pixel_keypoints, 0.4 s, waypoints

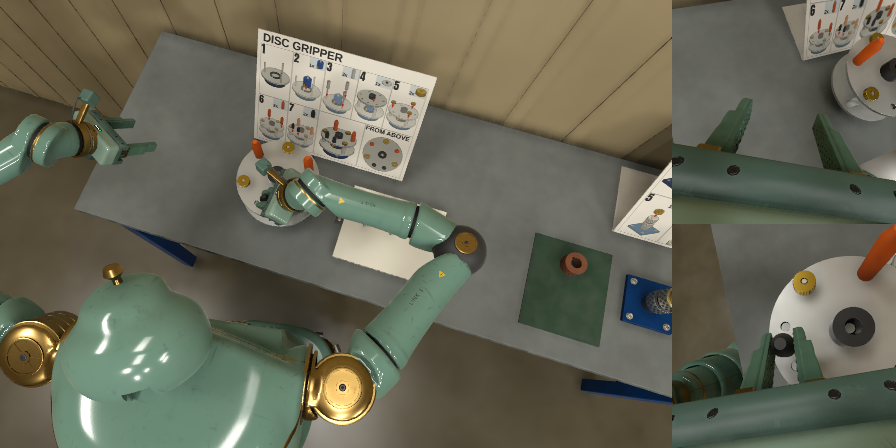R -160 -54 1033, -56 2 83, 37 -89 27, 20. L -423 -191 986, 46 -22 86, 69 70 -19, 66. Base. Camera 2007, 1 -28 -96

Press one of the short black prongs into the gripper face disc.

R446455511419469510424451508 B500500500
